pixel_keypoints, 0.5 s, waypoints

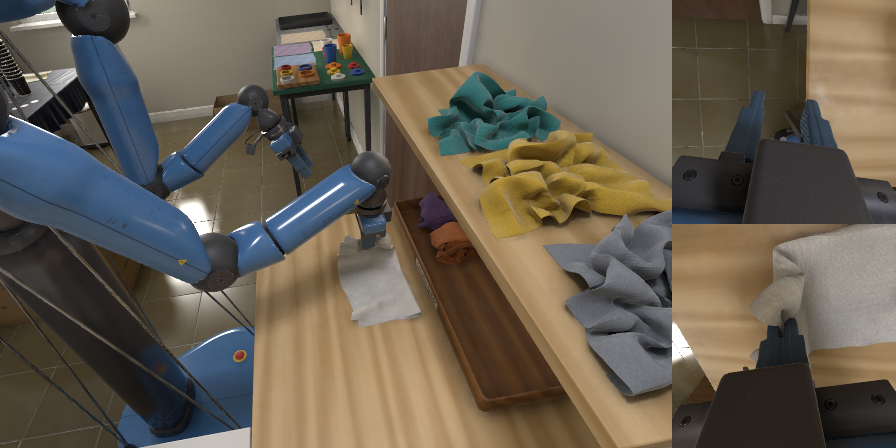R 74 40 851, 4 61 79, 21 77 -61, 4. L -81 -154 1008, 53 65 54, -2 65 -76, 37. Base. Camera 668, -8 -76 -65

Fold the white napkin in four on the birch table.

R543523422535541450539560452 L443365500 B500500500
